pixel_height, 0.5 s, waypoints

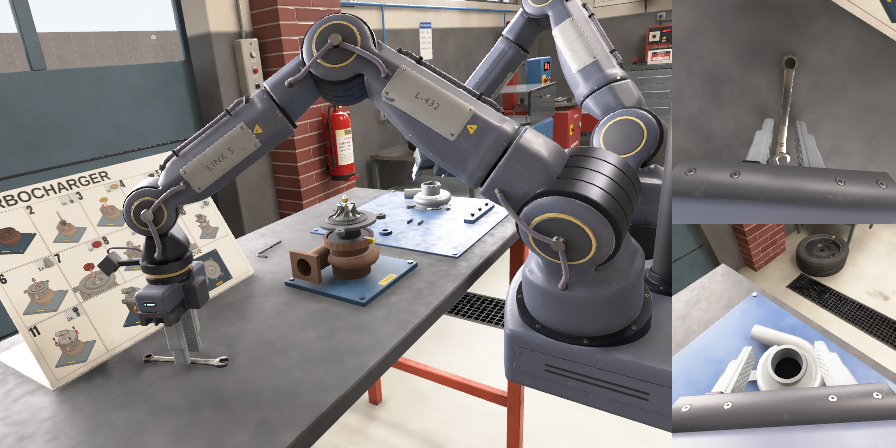R 226 306 1267, -10 64 76, 99 1 13, 70. L -258 377 609, 0 100 0, 22 0 98, 24. Base. Camera 394, -3 32 95, 100 10 0

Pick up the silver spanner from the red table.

R429173088 L188354008500500500476 B500500500
